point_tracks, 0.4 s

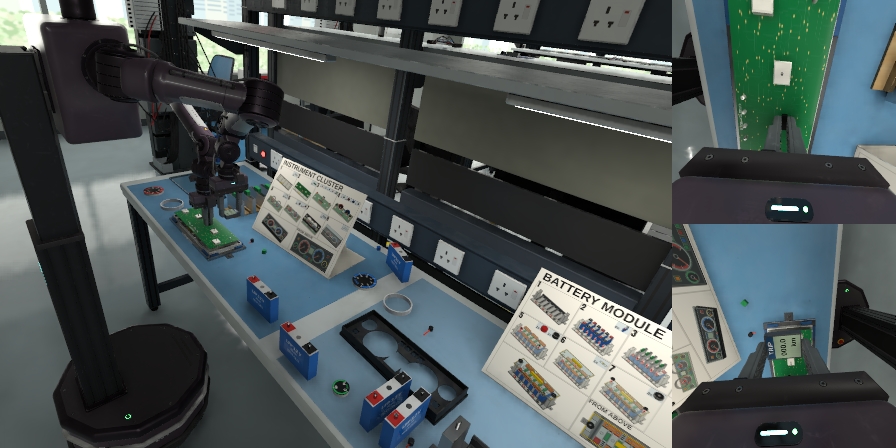R -344 -43 1247, -9 87 48, -75 26 -61, 49. L -473 -9 1418, -9 88 47, 75 -25 61, 7. Base. Camera 764, 9 -87 -48
0: (227.8, 175.6, 1.190)
1: (238.9, 207.5, 1.269)
2: (219.4, 212.5, 1.226)
10: (205.1, 190.9, 1.361)
11: (210.8, 219.7, 1.426)
12: (203.7, 221.5, 1.410)
base: (0.000, 0.000, 0.000)

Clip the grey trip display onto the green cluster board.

0: (227.6, 175.6, 1.190)
1: (237.4, 207.8, 1.265)
2: (220.7, 212.1, 1.229)
10: (205.3, 194.5, 1.368)
11: (210.1, 223.3, 1.431)
12: (204.9, 224.6, 1.419)
